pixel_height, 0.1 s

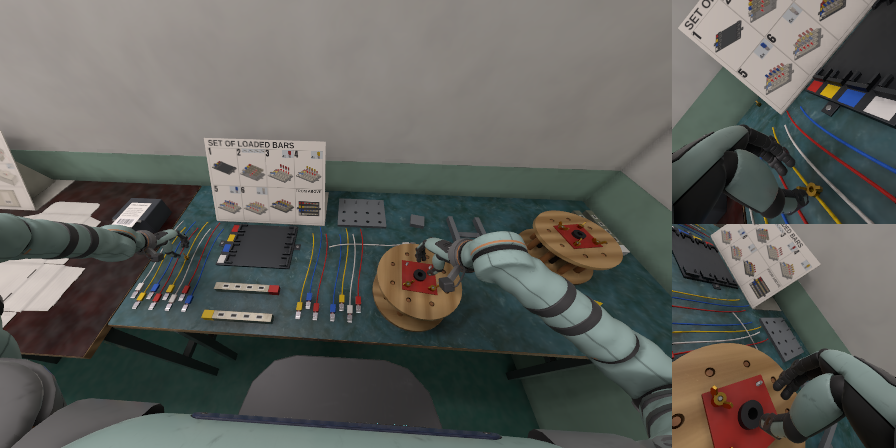R 222 487 281, 0 100 0, -29 0 96, 26, tips 13 20 104, 20 59 105, 6 58 105. L -508 615 409, -1 100 1, -12 1 -99, 26, tips 13 -20 105, 20 -58 105, 6 -58 105. Base. Head 3 49. Camera 660, 0 76 65, 100 0 0

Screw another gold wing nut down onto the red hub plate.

R425264173500500500501t501500500i500500500m500500500 L180250043499527500501t500500500i500500500m500501500 B500500500
